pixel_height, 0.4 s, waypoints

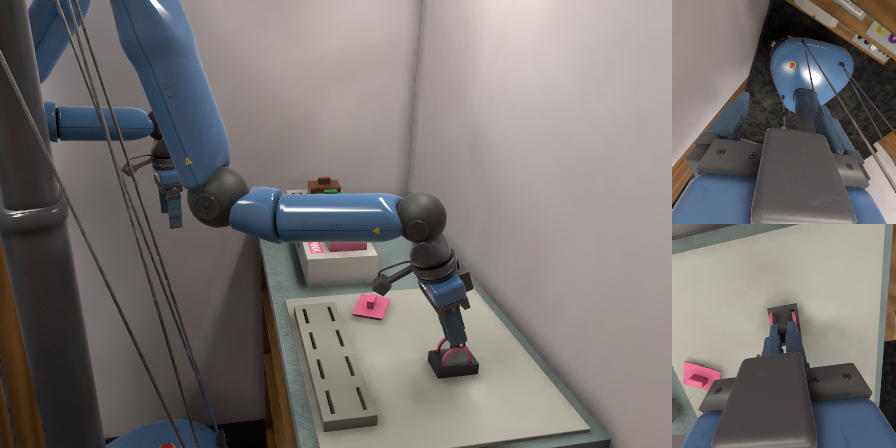R 207 539 810, 33 94 7, 21 0 -98, 11. L -387 552 1315, 0 100 0, 44 0 -90, 94. Base. Camera 617, 1 40 92, 100 -2 0

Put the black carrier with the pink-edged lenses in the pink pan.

R411272126500501500489
